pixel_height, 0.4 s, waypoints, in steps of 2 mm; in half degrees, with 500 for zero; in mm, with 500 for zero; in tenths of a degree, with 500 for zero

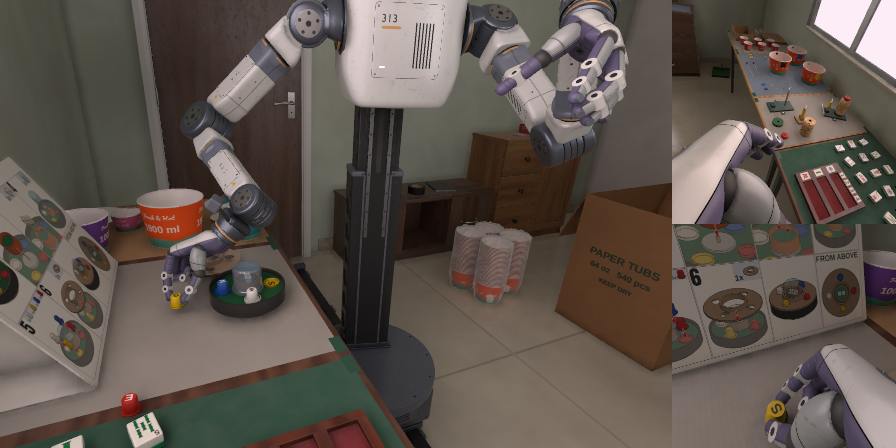R -291 406 642, -17 83 -53, -95 0 30, 7, tips 15 30 124, 16 61 125, 7 44 68, -10 40 60, -21 39 55. L 242 16 488, -71 67 -20, -32 -5 95, 96, tips 15 12 123, 21 -106 124, 4 -106 125, -13 -107 122, -28 -104 102. Base. Camera 1200, 1 36 93, 100 -3 0

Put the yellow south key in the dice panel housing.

R176254438500504500493t500505499i500495499m500500498r500501499l500500499 L538091592 B500500500
